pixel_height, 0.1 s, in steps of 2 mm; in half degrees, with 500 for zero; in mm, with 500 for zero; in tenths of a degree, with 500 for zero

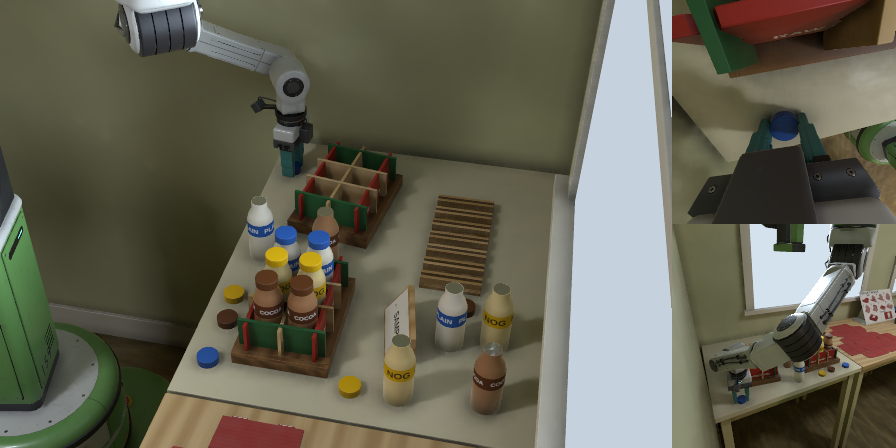R -102 1215 1723, 0 100 0, -35 -1 -94, 39. Base. Camera 2029, 0 63 78, 100 0 0

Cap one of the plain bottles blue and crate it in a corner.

R292163409500500500490 B500500500
